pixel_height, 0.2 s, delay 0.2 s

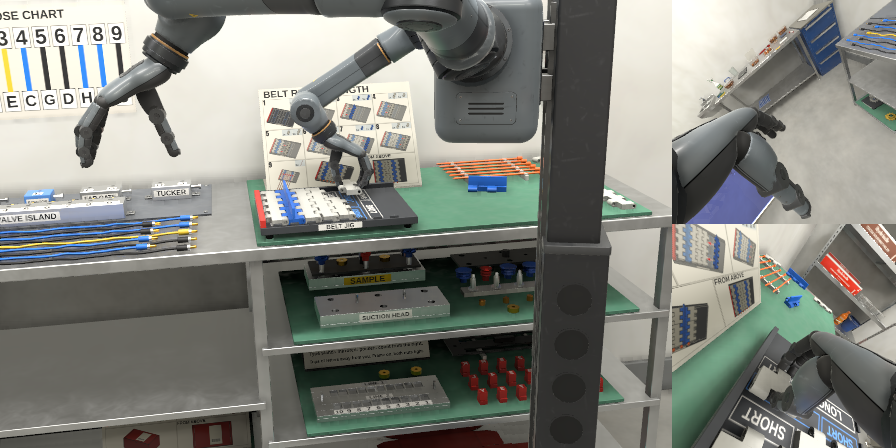R 17 526 1952, 0 100 0, 99 0 13, 32, tips 16 23 123, 26 72 124, 6 72 124, -14 67 121. L -302 247 1127, 0 100 0, 98 0 21, 96, tips 17 13 122, 29 -106 123, 6 -107 125, -18 -107 121. Base. Camera 598, -1 31 95, 100 3 0

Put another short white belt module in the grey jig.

R346185064500500501485t502517496i499487497m500494498r499500500 L131150351 B500500500
